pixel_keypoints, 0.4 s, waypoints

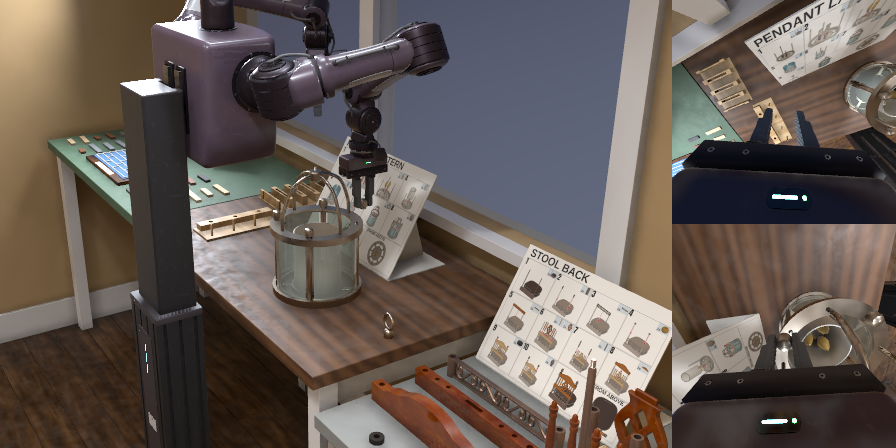R 66 -55 2088, 1 93 37, -87 19 -46, 22. L -52 -322 2417, 0 93 38, 6 38 -92, 32. Base. Camera 990, 0 -92 -38

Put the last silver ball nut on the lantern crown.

R520407506523475504517477508 L481266500 B500500500
